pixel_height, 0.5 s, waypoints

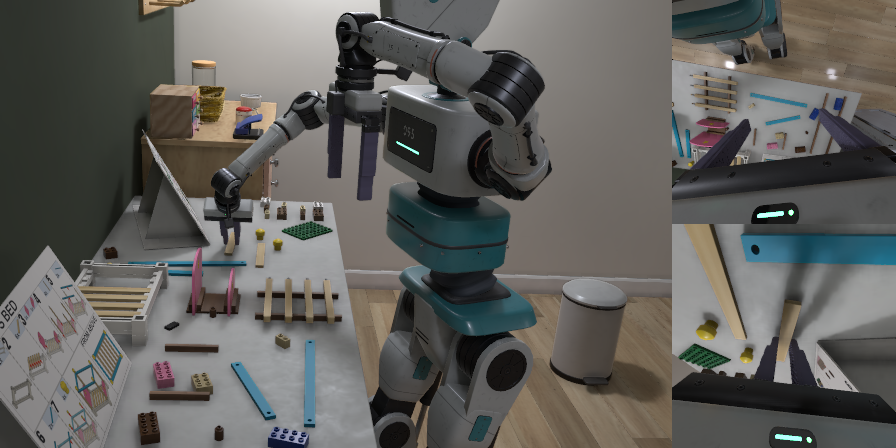R -256 748 1960, -1 82 58, -100 0 -3, 21. L 44 354 1246, 0 100 0, 37 0 -93, 128. Base. Camera 772, 2 33 94, 100 -6 0

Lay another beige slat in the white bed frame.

R224223080498485498480 L348181418 B500500500
